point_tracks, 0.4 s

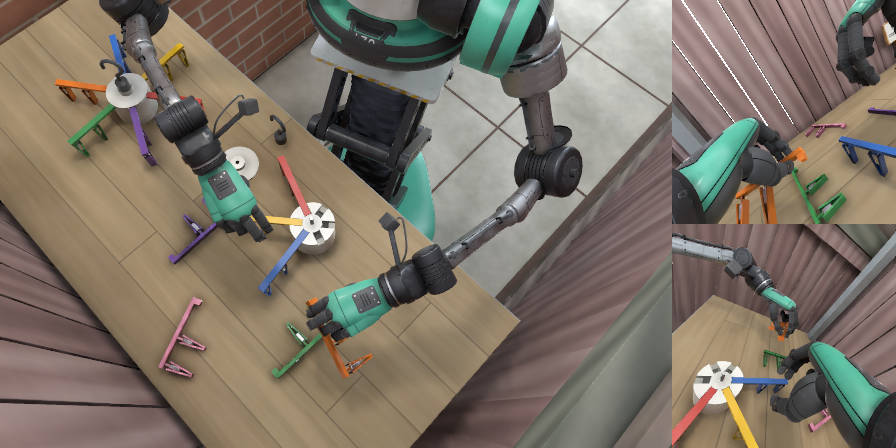R -139 -8 910, 21 42 88, 44 77 -47, 32, tips 15 23 124, 23 70 125, 6 70 125, -10 40 66, -21 39 60. L -29 159 893, -52 40 75, 75 -21 63, 4, tips 16 -40 124, 21 -58 126, 3 -58 126, -9 -40 66, -21 -39 60. Base. Camera 1023, 0 -35 -94
0: (231.2, 186.1, 0.804)
1: (252.2, 207.5, 0.923)
2: (262.8, 229.5, 0.898)
3: (0.015, 0.023, 0.124)
4: (0.023, 0.070, 0.125)
5: (0.006, 0.070, 0.125)
6: (-0.010, 0.040, 0.066)
7: (-0.021, 0.039, 0.060)
10: (356.2, 293.2, 0.802)
11: (323.5, 311.0, 0.900)
12: (313.2, 315.3, 0.885)
13: (0.016, -0.040, 0.124)
14: (0.021, -0.058, 0.126)
15: (0.003, -0.058, 0.126)
16: (-0.009, -0.040, 0.066)
17: (-0.021, -0.039, 0.060)
base: (0.000, 0.000, 0.000)

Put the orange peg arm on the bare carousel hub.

0: (234.7, 201.4, 0.742)
1: (261.9, 225.6, 0.857)
2: (284.2, 238.4, 0.830)
3: (0.015, 0.022, 0.124)
4: (0.023, 0.071, 0.125)
5: (0.005, 0.070, 0.125)
10: (374.4, 234.5, 0.821)
11: (318.7, 247.8, 0.894)
12: (311.8, 246.0, 0.878)
13: (0.016, -0.056, 0.117)
14: (0.021, -0.049, 0.123)
15: (0.005, -0.052, 0.123)
16: (-0.010, -0.040, 0.066)
